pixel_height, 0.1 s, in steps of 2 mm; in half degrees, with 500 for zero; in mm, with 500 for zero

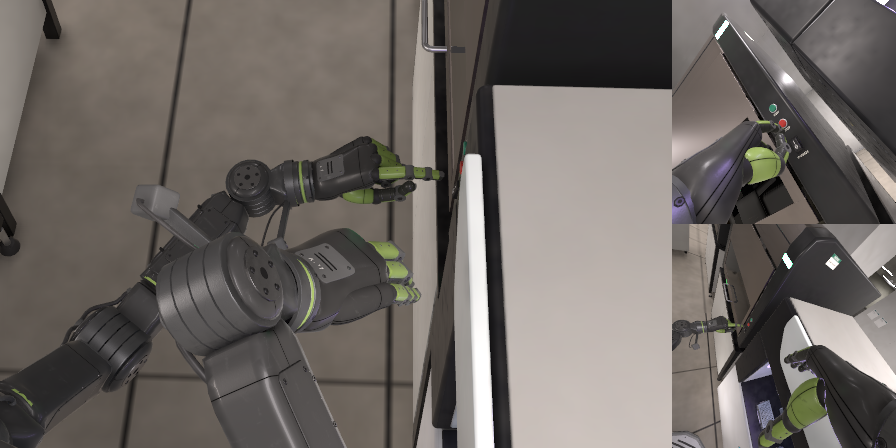R -12 778 379, 0 100 0, 73 0 68, 96, tips 15 -12 123, 21 106 124, 4 106 125, -13 107 122, -28 104 102. L 96 1200 773, 87 50 6, -49 87 -3, 0, tips 33 -78 95, 28 -110 121, 5 -40 64, -10 -37 59, -22 -37 55. Camera 2241, -1 86 51, 100 1 0

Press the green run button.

R325311732500500500500 L409172542500500500500t500499500i500500500m500500500r500500500l500500500
